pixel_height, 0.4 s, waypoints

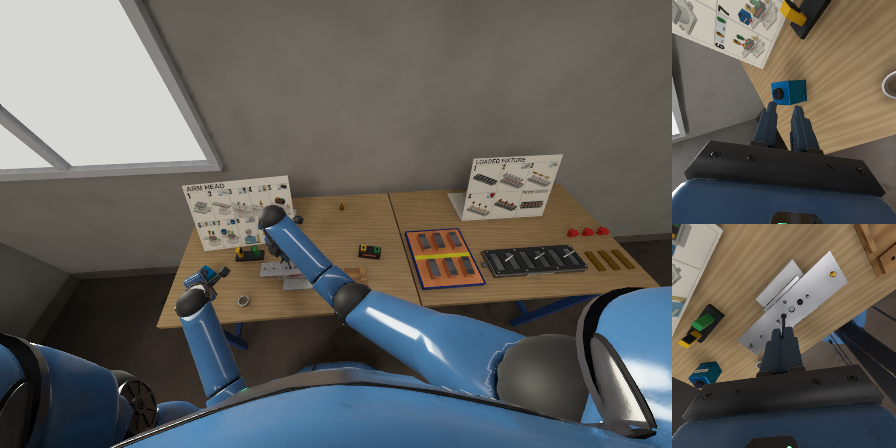R -179 717 391, 0 100 -1, 88 0 -47, 4. L -459 746 315, -40 71 58, 42 71 -57, 22. Base. Camera 889, 0 80 60, 100 0 0

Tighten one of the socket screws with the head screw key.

R286257168500441500496 L204279143 B500500500
